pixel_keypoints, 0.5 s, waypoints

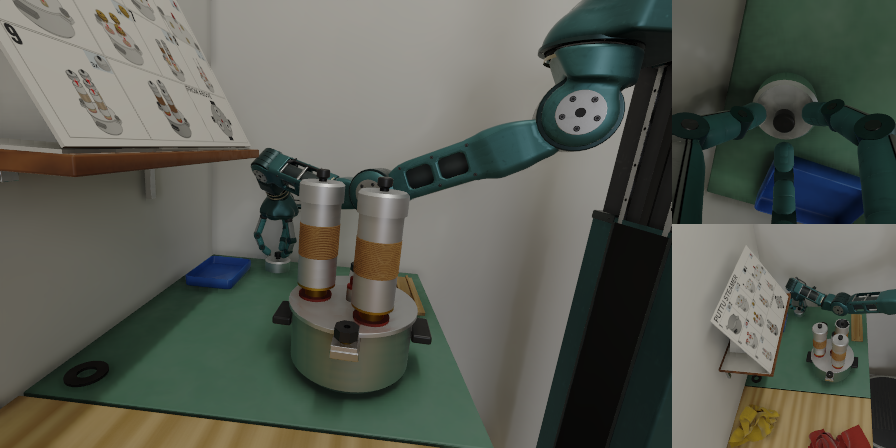R -156 68 923, -8 95 29, -24 26 -93, 36, tips 0 -26 152, 23 13 152, -23 13 152. Base. Camera 341, 7 -97 -22

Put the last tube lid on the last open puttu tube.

R443477504446537499438546508t500506501i496498500m504498500 B500500500
